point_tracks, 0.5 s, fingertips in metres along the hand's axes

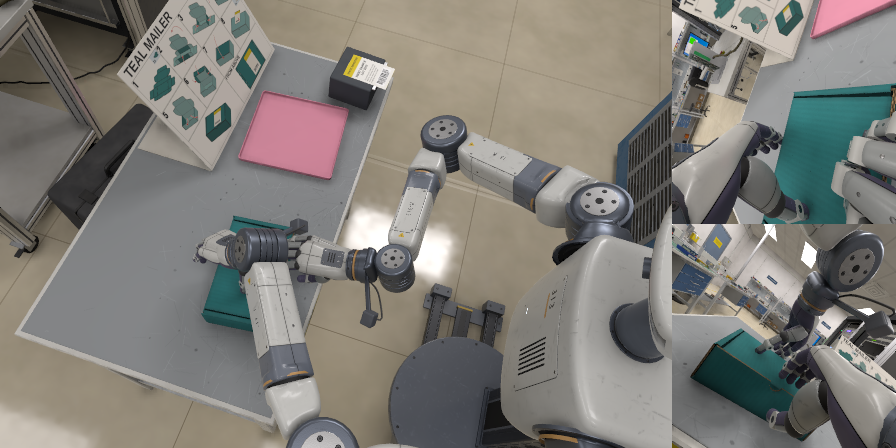R -92 99 981, -61 25 75, -77 -42 -48, 44, tips 15 17 124, 21 76 125, 4 77 126, -12 77 122, -28 79 109. L -215 93 971, -19 64 74, 66 64 -39, 86, tips 16 4 124, 21 -97 126, 4 -97 126, -12 -98 121, -28 -98 106. Base. Camera 994, 7 -44 -89
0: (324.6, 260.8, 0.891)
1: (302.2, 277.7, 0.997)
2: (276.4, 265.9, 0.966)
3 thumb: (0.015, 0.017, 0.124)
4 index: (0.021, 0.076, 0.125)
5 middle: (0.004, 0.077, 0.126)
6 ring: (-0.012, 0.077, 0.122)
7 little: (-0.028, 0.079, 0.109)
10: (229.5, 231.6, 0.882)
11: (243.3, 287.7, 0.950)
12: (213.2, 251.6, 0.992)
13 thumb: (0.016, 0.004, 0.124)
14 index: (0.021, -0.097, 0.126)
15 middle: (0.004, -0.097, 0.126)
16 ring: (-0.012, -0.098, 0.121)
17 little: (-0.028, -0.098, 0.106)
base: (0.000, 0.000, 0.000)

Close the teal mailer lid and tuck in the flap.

0: (324.0, 263.1, 0.905)
1: (301.8, 280.1, 1.010)
2: (276.3, 269.1, 0.979)
7 little: (-0.027, 0.079, 0.109)
10: (229.7, 232.7, 0.884)
11: (242.8, 287.5, 0.954)
12: (213.8, 252.8, 0.993)
13 thumb: (0.019, 0.000, 0.125)
17 little: (-0.028, -0.097, 0.105)
